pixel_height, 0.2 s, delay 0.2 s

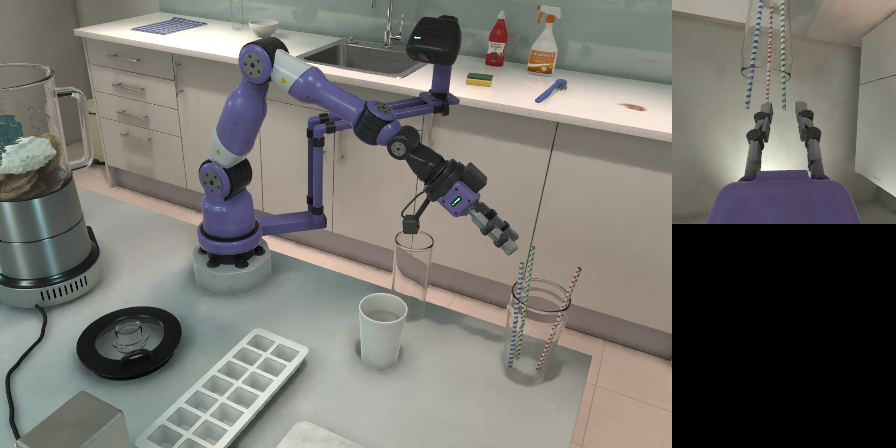R 262 438 739, 75 59 -30, 30 10 95, 28. Camera 649, 1 49 87, 100 -2 0

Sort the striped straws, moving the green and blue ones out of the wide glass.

R521251195
